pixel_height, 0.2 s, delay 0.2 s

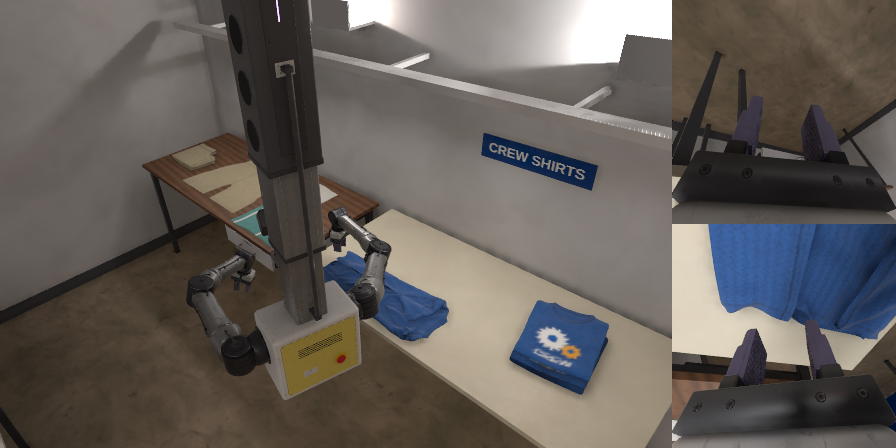R -76 1430 1943, -1 100 -6, -40 -6 -92, 44. L -527 1463 1718, -23 97 8, -92 -24 30, 44. Base. Camera 1529, -4 55 83, 100 7 0

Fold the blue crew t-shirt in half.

R341245093501465500500 B500500500
